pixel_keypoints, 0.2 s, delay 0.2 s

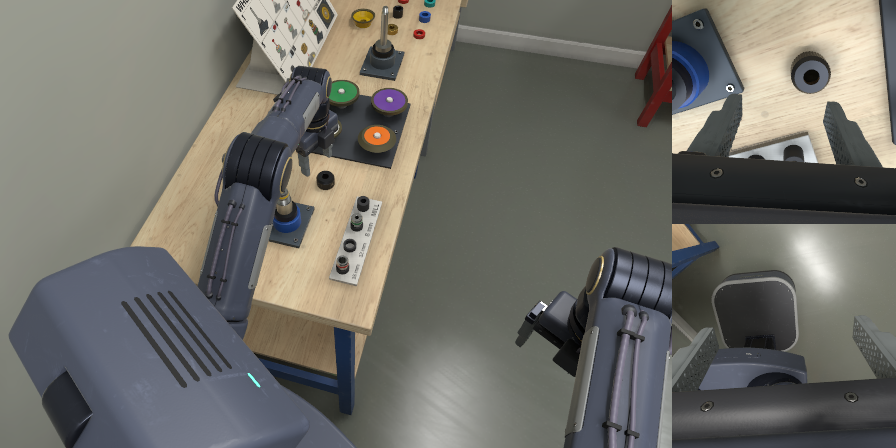R 306 194 715, 3 58 81, 71 56 -43, 110. L -45 -147 1234, 2 59 81, 64 -63 44, 66. Base. Camera 1030, -3 -58 -81

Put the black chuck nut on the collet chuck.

R756656500 L486358541495392541482430536
